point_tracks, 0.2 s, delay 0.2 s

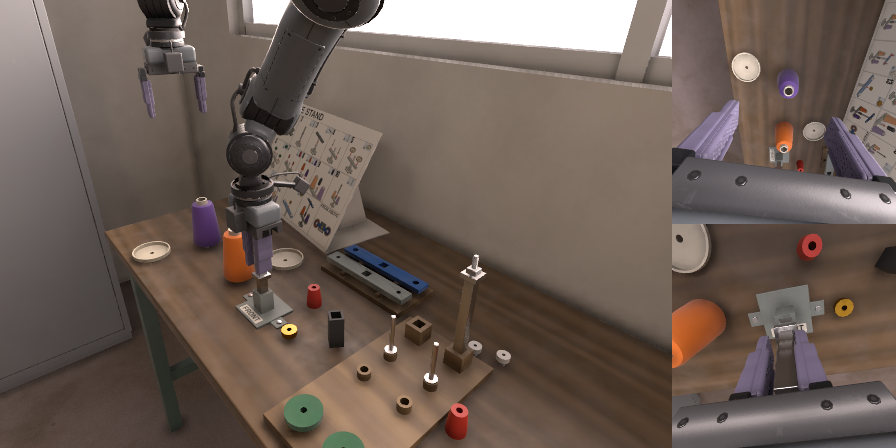R -139 67 781, -1 89 46, 64 36 -68, 26. L -336 -245 923, -1 89 46, 87 -22 44, 94. Base. Camera 528, 1 -89 -46
0: (252.5, 199.4, 0.725)
1: (251.1, 255.2, 0.796)
2: (264.2, 265.9, 0.765)
10: (167.1, 46.8, 0.868)
11: (203.4, 105.0, 0.949)
12: (147.9, 110.3, 0.898)
base: (0.000, 0.000, 0.000)

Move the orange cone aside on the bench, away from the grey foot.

0: (250.9, 163.5, 0.695)
1: (249.8, 224.8, 0.766)
2: (263.4, 234.7, 0.735)
10: (187.8, 86.5, 0.844)
11: (219.3, 143.5, 0.919)
12: (171.9, 149.6, 0.879)
